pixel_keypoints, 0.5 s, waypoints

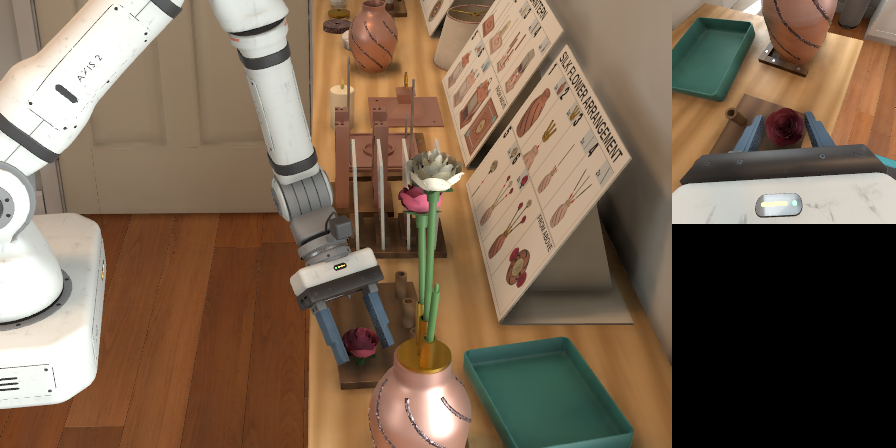R 36 161 1340, 37 91 -18, -86 26 -44, 58. Base. Camera 1613, 0 -87 -50

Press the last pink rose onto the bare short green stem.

R493554500544669496508689502 B500500500
